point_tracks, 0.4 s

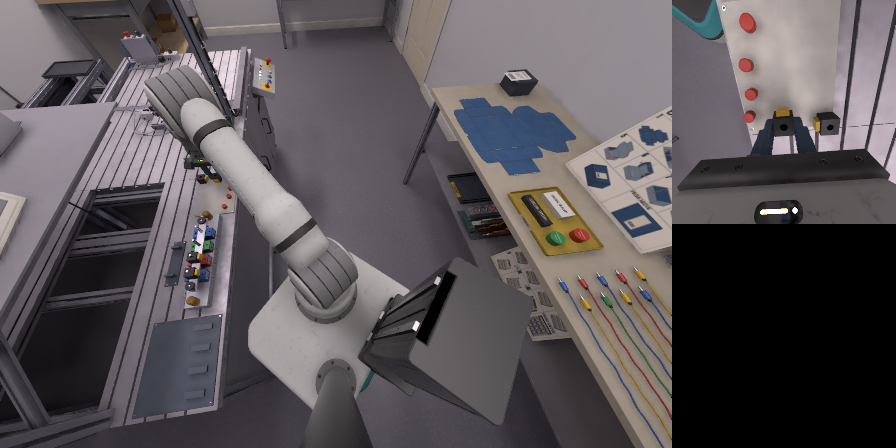R -481 -195 896, 0 49 87, -99 11 -6, 27. Base. Camera 734, 0 -49 -87
0: (198.8, 151.3, 0.792)
1: (220.7, 173.7, 0.898)
2: (208.7, 174.9, 0.895)
base: (0.000, 0.000, 0.000)

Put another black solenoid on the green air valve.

0: (187.0, 159.3, 0.716)
1: (208.6, 182.2, 0.823)
2: (203.1, 184.4, 0.818)
